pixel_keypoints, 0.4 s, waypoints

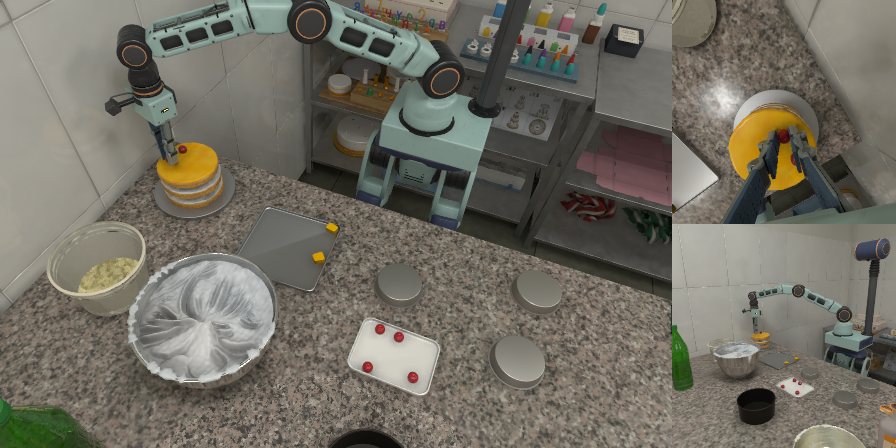R -410 -172 1156, -3 65 76, -75 -52 41, 18. Base. Camera 1784, 3 -65 -76

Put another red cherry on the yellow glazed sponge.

R320334500338401498327388502 B500500500
